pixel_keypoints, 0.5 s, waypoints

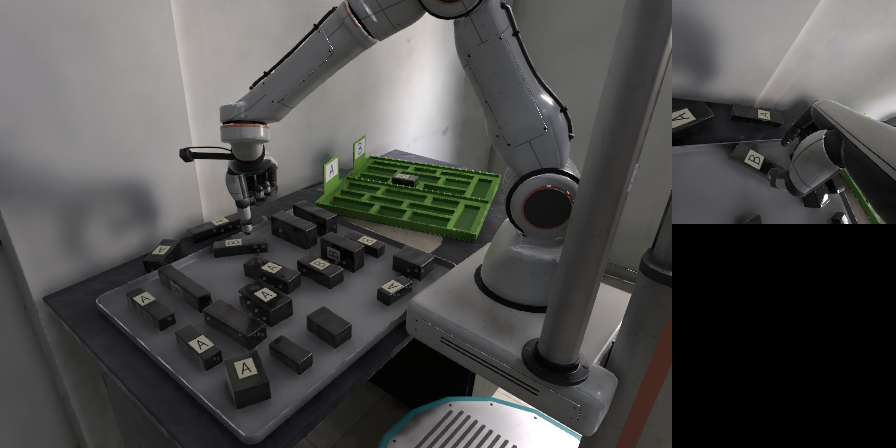R -206 -12 1078, 1 88 47, -18 -46 87, 30, tips 21 31 177, 22 102 178, 9 62 105, -14 57 94, -30 56 84. Camera 573, 0 -89 -46

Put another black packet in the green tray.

R397432495402514492402496497t499500500i500499500m500500500r500500500l501499499
